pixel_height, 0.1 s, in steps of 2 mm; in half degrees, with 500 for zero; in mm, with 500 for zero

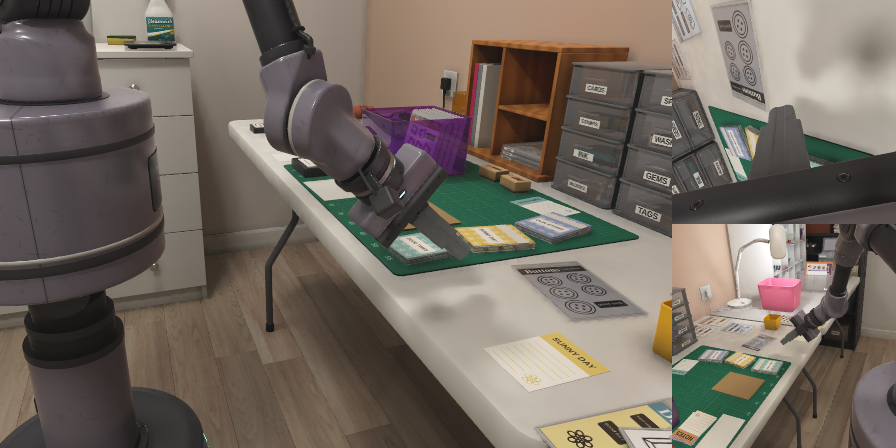R 159 273 625, 71 66 27, -62 75 -23, 0. Camera 1075, 1 37 93, 100 -2 0

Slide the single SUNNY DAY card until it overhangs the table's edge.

R483262401499500503500
